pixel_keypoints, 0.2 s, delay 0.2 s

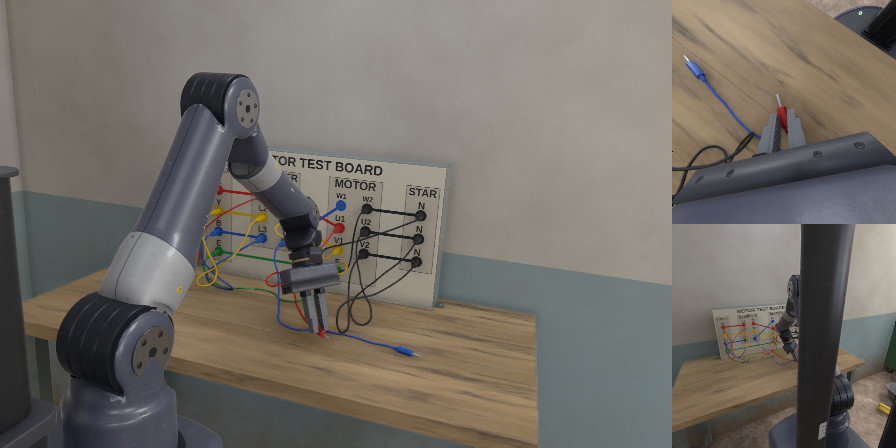R -35 203 1073, 18 98 -10, -83 10 -54, 12. Base. Camera 503, 5 -97 -25

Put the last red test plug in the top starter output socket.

R456525456474615458466619461 B500500500
